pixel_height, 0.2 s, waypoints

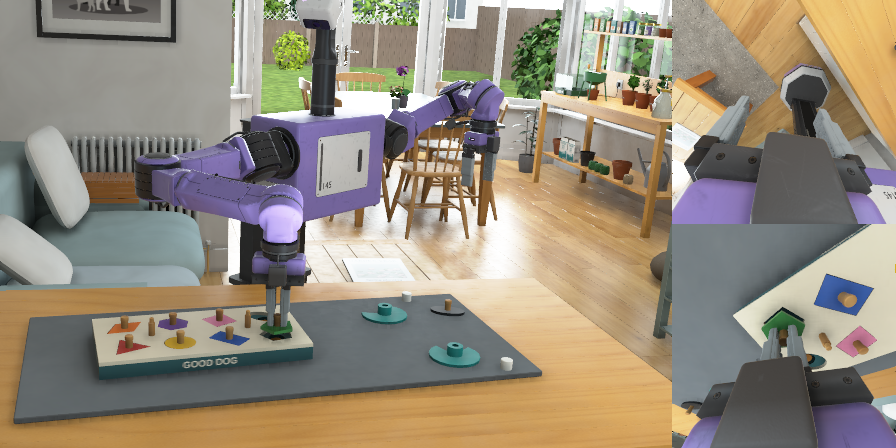R -80 580 1440, 0 100 0, -100 0 2, 13. L 390 430 2091, 0 100 0, -66 0 -75, 94. Base. Camera 658, 1 26 96, 100 -5 0

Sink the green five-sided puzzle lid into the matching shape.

R276320072500500500487 L477178228 B500500500
